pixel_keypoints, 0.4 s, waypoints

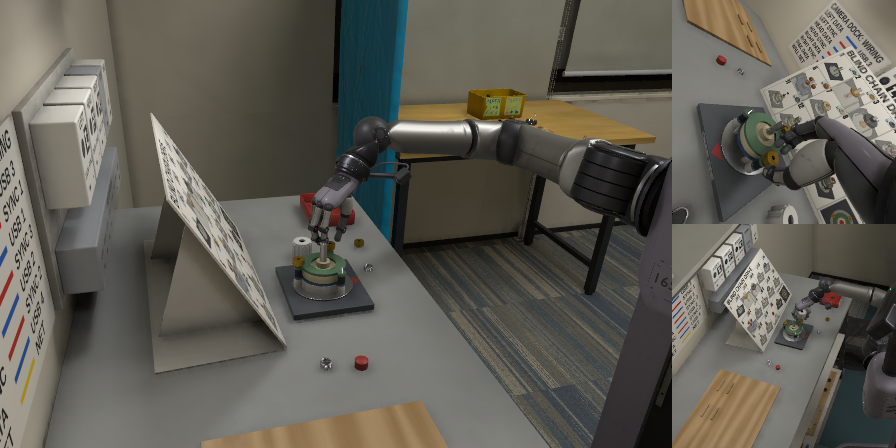R -10 25 1009, -11 93 35, -68 19 -71, 26, tips 13 20 105, 19 58 106, 5 58 105, -9 34 55. Base. Camera 546, 4 -90 -43

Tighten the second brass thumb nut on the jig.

R494425505491515508495529493t500500500i500500500m500500500r500500500 B500500500
